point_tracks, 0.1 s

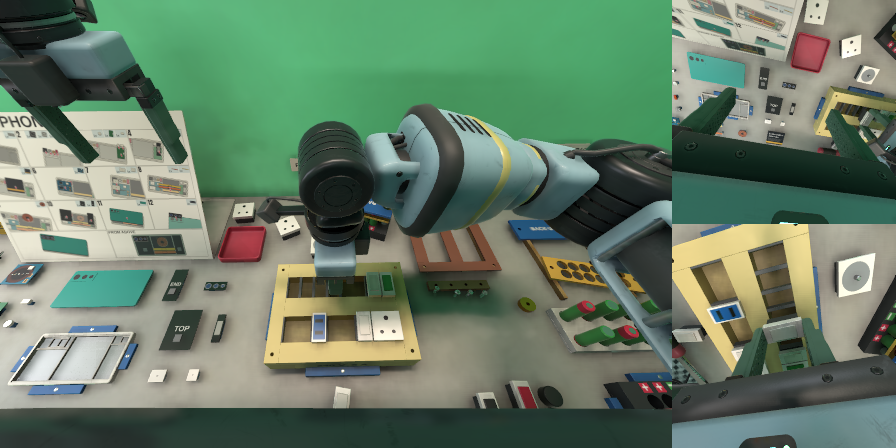R -1 81 393, 1 64 77, -2 -77 64, 43. L -266 -94 311, -1 65 76, 100 1 0, 110. Base. Head 0 50. Camera 449, 0 -64 -77
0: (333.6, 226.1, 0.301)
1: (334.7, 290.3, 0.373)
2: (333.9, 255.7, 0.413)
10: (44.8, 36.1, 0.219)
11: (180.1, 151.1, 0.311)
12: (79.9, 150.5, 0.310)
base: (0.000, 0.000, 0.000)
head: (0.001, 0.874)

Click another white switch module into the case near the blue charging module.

0: (332.8, 229.1, 0.306)
1: (334.0, 289.0, 0.381)
2: (333.4, 260.0, 0.415)
10: (44.5, 36.1, 0.219)
11: (179.9, 151.1, 0.311)
12: (79.7, 150.6, 0.310)
head: (0.003, 0.873)
